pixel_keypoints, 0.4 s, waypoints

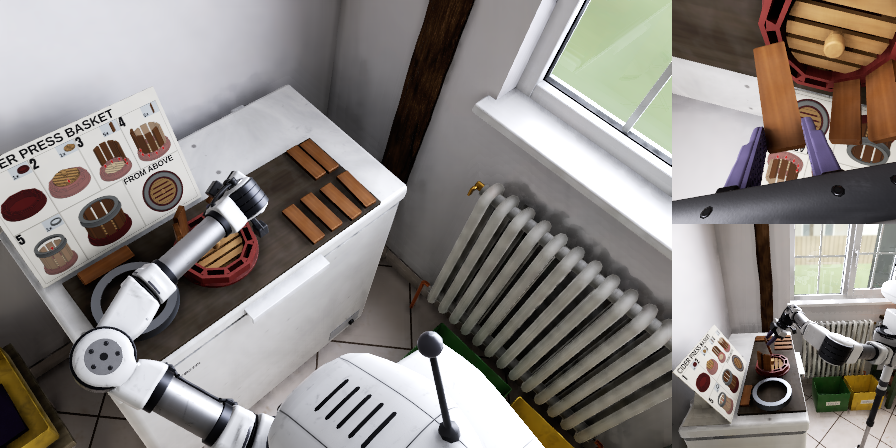R -260 -55 1222, -42 -4 90, -51 84 -20, 37. Base. Camera 1167, 11 -57 -82

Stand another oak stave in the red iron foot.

R399484506382467498365482489 B500500500
